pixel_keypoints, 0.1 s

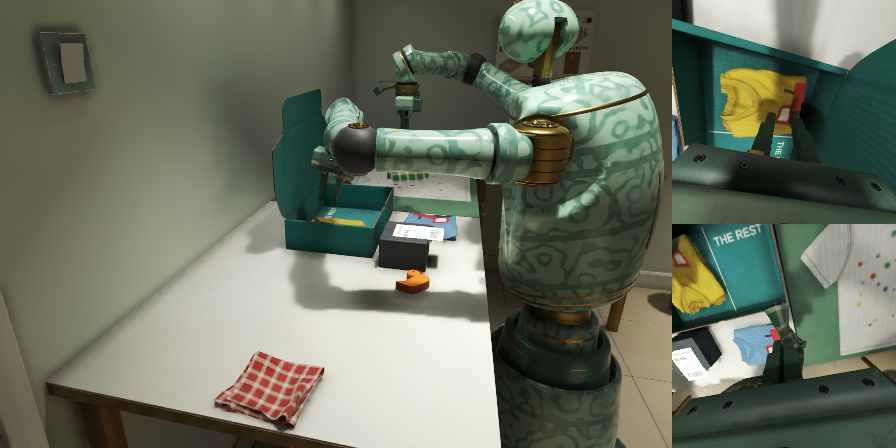R 198 -249 1320, 1 93 37, 26 -36 90, 3. L -20 -69 1174, -19 89 40, -95 -27 15, 25. Base. Camera 1266, 0 -93 -37

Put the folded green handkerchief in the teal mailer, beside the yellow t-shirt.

R569307500566372497567370503 L501389496486453495503459494 B500500500
